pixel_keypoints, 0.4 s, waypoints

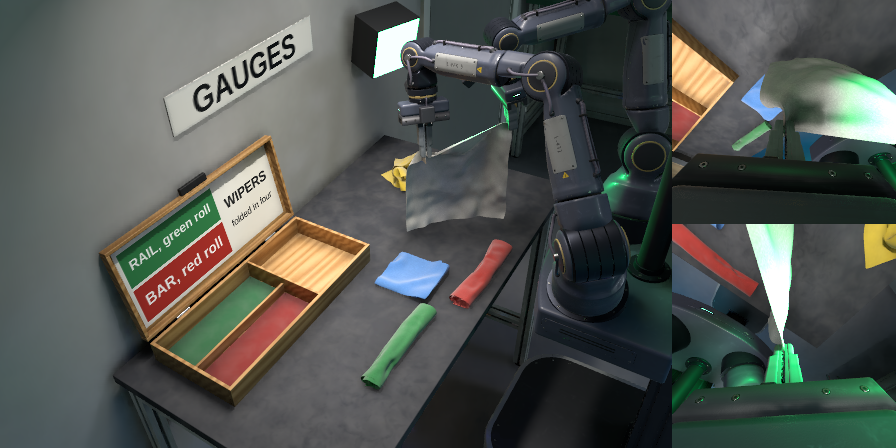R 418 -239 1496, 26 74 62, -14 -60 78, 2. L 211 -171 1481, 11 92 37, 99 -14 6, 2. Base. Camera 1068, -7 -79 -62

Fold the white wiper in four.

R669283500675351502673347498 L585315500590391500584391500 B500500500
